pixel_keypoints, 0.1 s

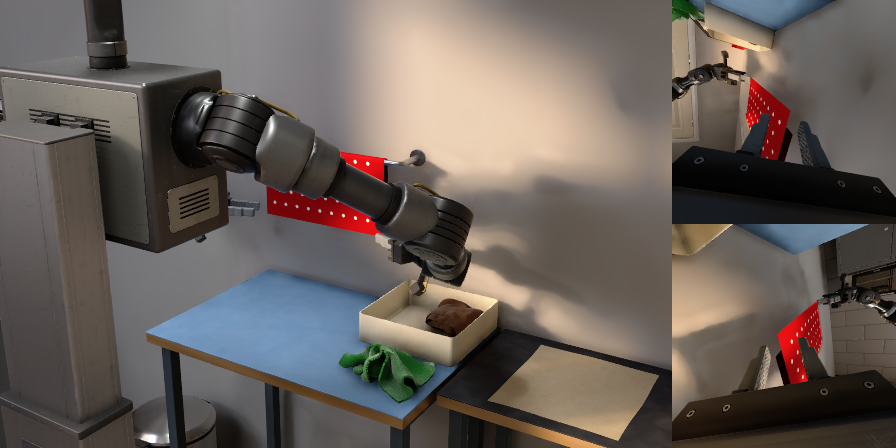R 121 29 1885, -52 -23 82, -85 18 -49, 40. L -211 -38 2096, 99 9 -13, 16 -32 93, 40. Base. Camera 1640, -1 -95 -32

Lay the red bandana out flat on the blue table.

R578534511557510511535517511 L379471498428472499423482498 B500500500
